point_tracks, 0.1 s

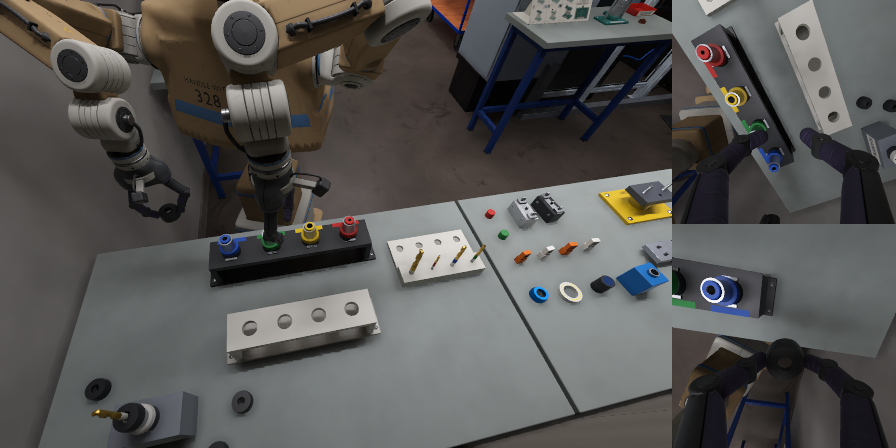R -375 -31 669, -2 59 81, -95 24 -20, 35, tips 0 -25 145, 0 26 146. L -97 4 549, -2 59 80, -20 79 -59, 33, tips 0 25 146, 0 -25 147. Base. Camera 738, 2 -59 -81
0: (140.1, 170.2, 0.572)
1: (180.2, 206.5, 0.675)
2: (154.3, 212.2, 0.664)
3: (0.000, -0.025, 0.145)
4: (0.000, 0.026, 0.146)
10: (273.0, 178.7, 0.453)
11: (277.9, 237.0, 0.534)
12: (286.6, 214.1, 0.565)
13: (0.000, 0.025, 0.146)
14: (0.000, -0.025, 0.147)
base: (0.000, 0.000, 0.000)

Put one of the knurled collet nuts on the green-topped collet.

0: (139.5, 170.0, 0.572)
1: (176.3, 207.1, 0.674)
2: (157.3, 211.2, 0.666)
3: (0.000, 0.002, 0.134)
4: (0.000, -0.014, 0.127)
10: (272.2, 178.2, 0.453)
11: (277.2, 236.8, 0.534)
12: (286.0, 213.7, 0.565)
13: (0.000, 0.026, 0.146)
14: (0.000, -0.026, 0.147)
base: (0.000, 0.002, 0.002)
